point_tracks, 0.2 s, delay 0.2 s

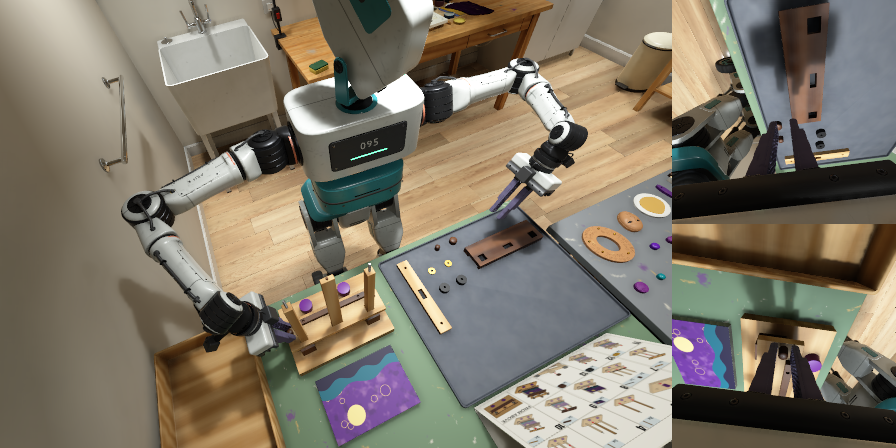R -124 280 812, 36 43 83, -40 -73 56, 22. L 483 -37 938, -31 69 66, 40 72 -56, 20. Base. Camera 906, -8 -58 -81
0: (261.0, 323.7, 0.713)
1: (289.4, 339.2, 0.801)
2: (284.3, 324.3, 0.824)
10: (526.2, 179.2, 0.859)
11: (502.2, 215.4, 0.927)
12: (492.9, 206.0, 0.950)
base: (0.000, 0.000, 0.000)

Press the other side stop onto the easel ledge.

0: (253.7, 323.1, 0.692)
1: (283.5, 339.4, 0.779)
2: (278.8, 324.0, 0.803)
10: (516.2, 183.8, 0.860)
11: (493.5, 219.3, 0.930)
12: (484.5, 209.7, 0.952)
